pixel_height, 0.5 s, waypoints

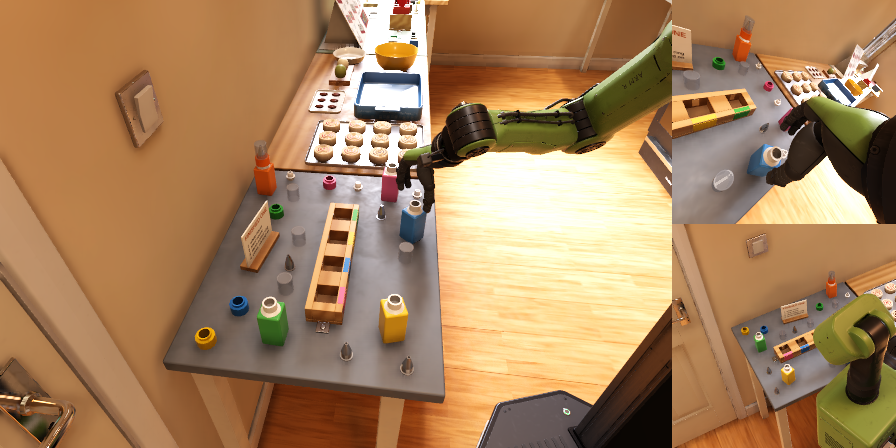R 154 538 713, 0 100 0, -40 0 92, 69, tips 15 4 125, 24 89 126, 6 89 125, -10 40 66. Base. Camera 657, -1 65 76, 100 2 0

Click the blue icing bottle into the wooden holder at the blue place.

R414207083500481499486t500505500i500493500m500490501r500500500 B500500500
